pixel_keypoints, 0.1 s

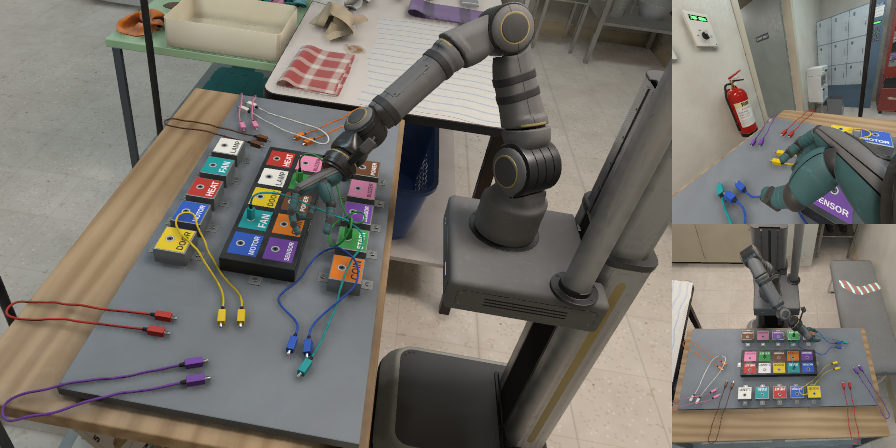R -41 8 967, 4 97 -24, -100 2 -9, 23, tips 13 14 104, 13 64 105, 5 37 62. Base. Camera 780, 9 -77 -63

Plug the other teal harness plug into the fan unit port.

R471419479480521481458521484t500500500i500500500m500500499 B500500500
